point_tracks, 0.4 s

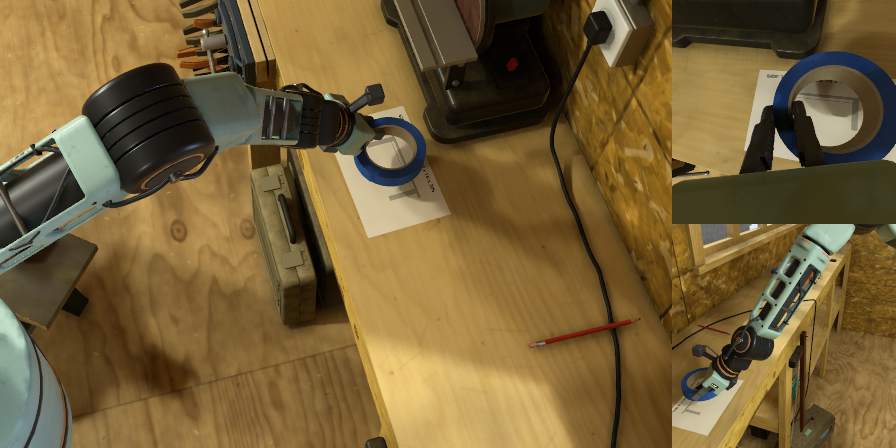R 67 -152 1511, 54 -3 84, 58 73 -35, 18. Camera 1327, 4 -46 -89
0: (336.2, 123.0, 1.410)
1: (370.1, 119.0, 1.518)
2: (384.5, 135.8, 1.504)

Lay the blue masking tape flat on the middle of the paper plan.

0: (335.3, 123.4, 1.416)
1: (372.5, 123.1, 1.520)
2: (380.2, 132.1, 1.513)
